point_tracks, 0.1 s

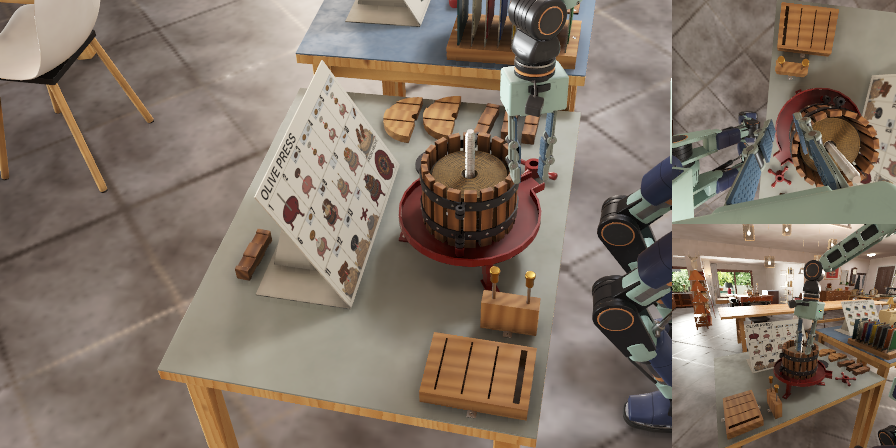R 330 -96 1508, 9 80 60, -99 13 -2, 35. Base. Camera 1274, -9 -72 -69
0: (531.8, 104.9, 1.436)
1: (544.5, 164.6, 1.509)
2: (512.8, 168.7, 1.508)
base: (0.000, 0.000, 0.000)

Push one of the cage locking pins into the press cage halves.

0: (524.9, 136.1, 1.399)
1: (537.5, 195.3, 1.473)
2: (504.0, 195.7, 1.479)
